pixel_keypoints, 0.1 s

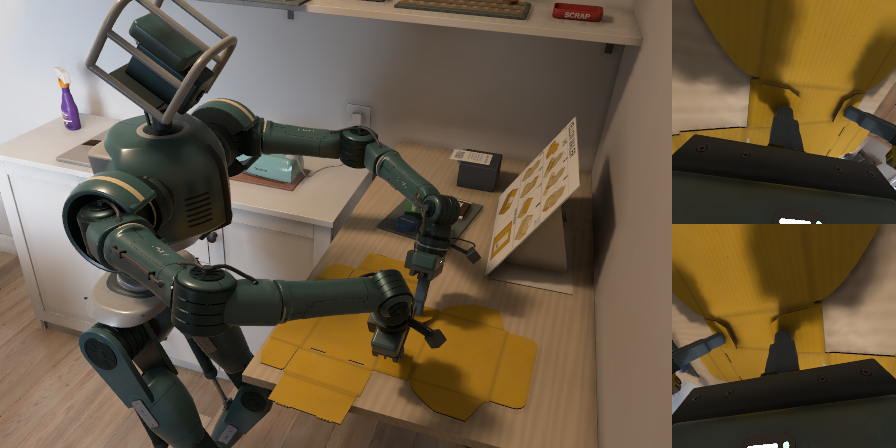R 116 238 1157, 14 61 78, -37 76 -53, 0. L 169 173 1270, -20 97 14, -34 7 -94, 0. Base. Camera 1726, 3 -86 -51

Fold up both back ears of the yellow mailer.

R556643503 L593542502579627502581624502 B500500500
